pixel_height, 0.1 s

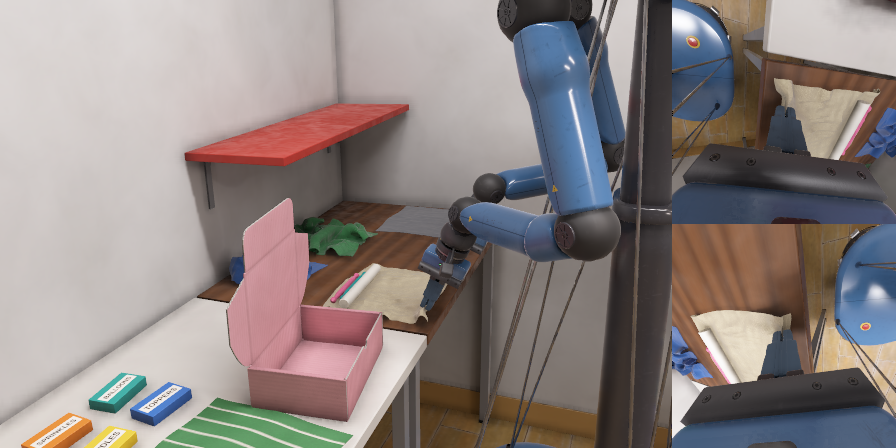R 262 600 1467, -34 93 16, 84 38 -39, 2. L 174 599 1272, -34 93 16, -84 -37 39, 2. Base. Camera 642, -1 31 95, 100 5 0

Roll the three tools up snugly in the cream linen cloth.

R453272027499500498502 L428307029499500499503 B500500500
